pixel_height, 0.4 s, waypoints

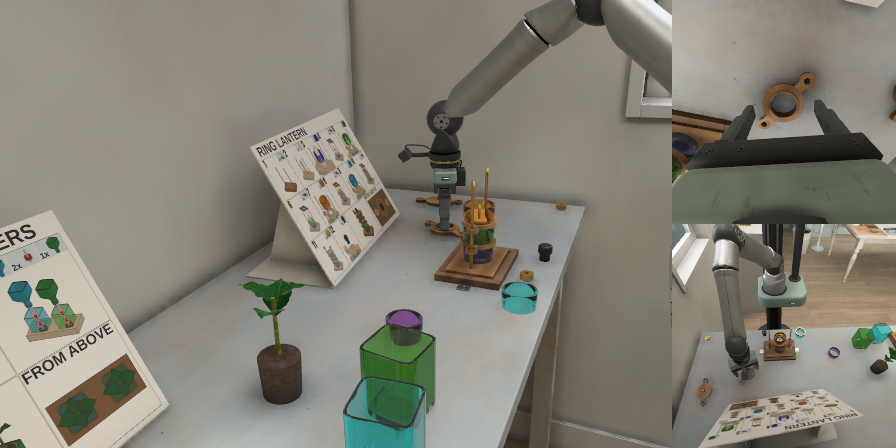R 219 453 1238, 0 100 0, 15 0 99, 86. Base. Camera 489, -2 34 94, 100 6 0

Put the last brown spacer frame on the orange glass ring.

R443225016500500500500 B500500500
